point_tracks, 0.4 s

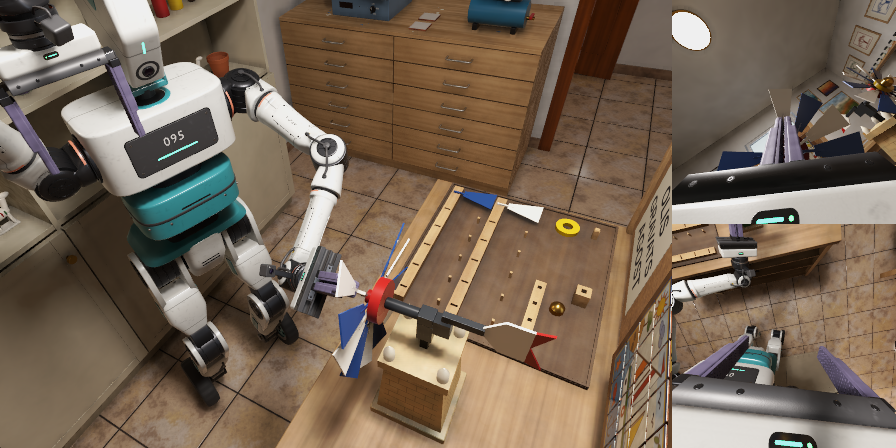R -379 -124 708, 8 72 69, -75 50 -44, 128. L 20 104 736, 42 -4 -91, -34 92 -20, 4. Base. Camera 888, -8 -72 -69
0: (56.7, 72.2, 0.625)
1: (139.0, 125.5, 0.741)
2: (46.8, 165.1, 0.676)
10: (319.0, 281.1, 0.845)
11: (344.8, 293.3, 0.733)
12: (349.7, 279.6, 0.738)
base: (0.000, 0.000, 0.000)

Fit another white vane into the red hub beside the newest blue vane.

0: (56.8, 72.1, 0.626)
1: (139.1, 125.4, 0.741)
2: (46.9, 165.1, 0.676)
10: (322.7, 281.4, 0.842)
11: (349.3, 292.8, 0.731)
12: (353.5, 281.2, 0.735)
